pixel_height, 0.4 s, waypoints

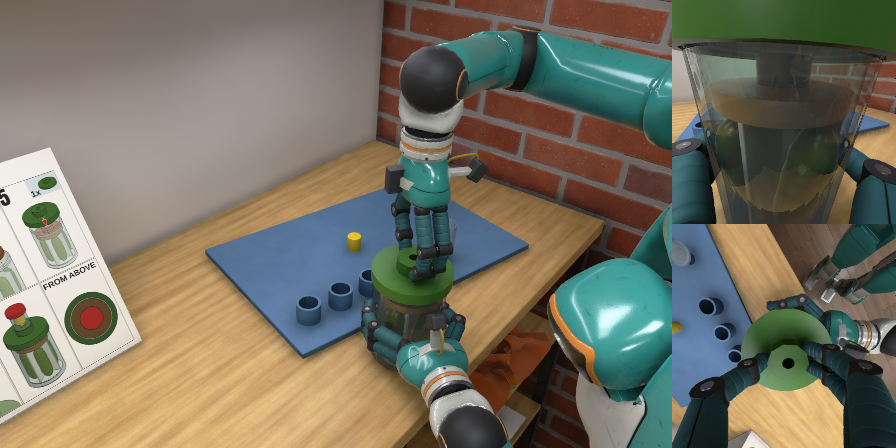R 109 438 634, 0 100 1, 31 1 -95, 37, tips 0 -24 146, 12 29 147, -12 31 147. L 109 545 655, -22 3 98, 98 -1 22, 80, tips 0 47 145, 12 -50 146, -12 -50 146. Base. Camera 609, 1 53 85, 100 -2 0

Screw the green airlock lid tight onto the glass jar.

R413254170499596500481t500528487i500474492m500474492 L404306067500500500485t500460492i500537493m500536494 B500500500
